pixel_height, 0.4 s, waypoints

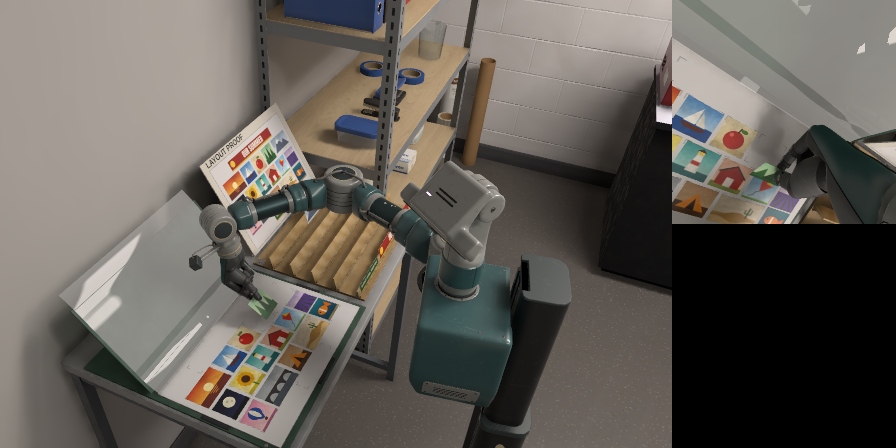R -171 1019 994, 71 64 -29, -52 75 40, 0, tips 15 41 124, 17 52 125, 6 44 66, -10 41 60, -22 40 54. Base. Camera 1084, 2 62 78, 100 -3 0

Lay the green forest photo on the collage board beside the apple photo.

R251306041498500498500t500505499i500495498m500500501r500500500l501500500 B500500500
